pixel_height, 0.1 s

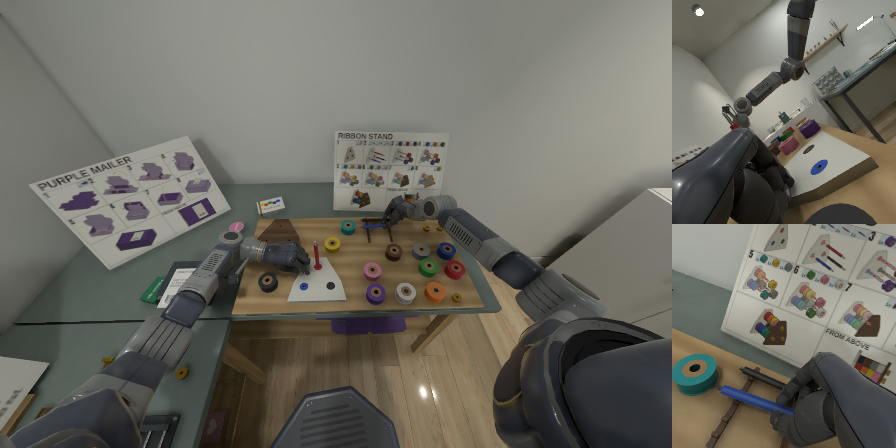R 177 597 557, -39 92 -1, -5 -1 100, 0, tips 15 35 124, 16 56 125, 6 44 68, -10 40 60, -21 40 54. L -93 612 365, 65 76 -7, -75 65 9, 0, tips 21 -44 80, 17 -48 124, 6 -44 75, -10 -40 66, -23 -38 59. Base. Camera 640, 0 73 68, 100 0 0

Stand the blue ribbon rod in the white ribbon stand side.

R380221065508480490500t501514495i502486495m500500497r500501497l500501498 L306273016499500502500t500500500i502512495m500500500r500500500l500500500 B500500500
